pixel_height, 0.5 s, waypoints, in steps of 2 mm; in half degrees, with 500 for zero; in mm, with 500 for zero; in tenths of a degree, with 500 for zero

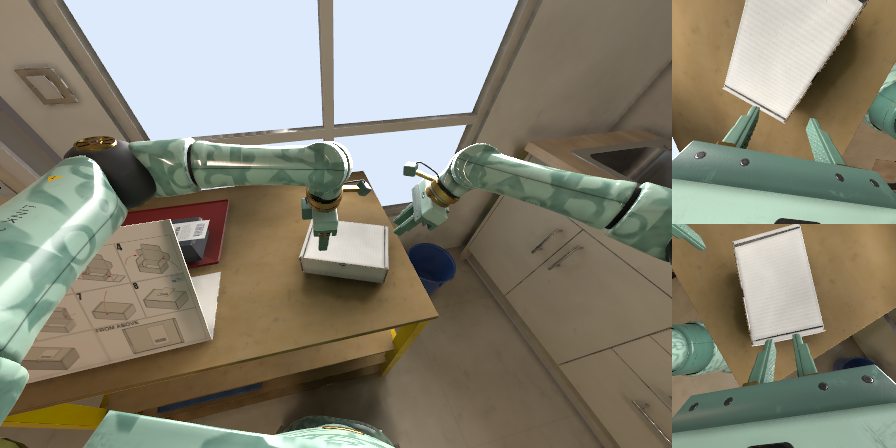R 161 419 392, -47 88 10, 16 -3 99, 25. L -35 414 363, -9 98 16, 11 17 -98, 67. Base. Camera 1386, 0 73 69, 100 0 0

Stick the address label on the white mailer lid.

R402219484506500492483 L266217489516424518496 B500500500
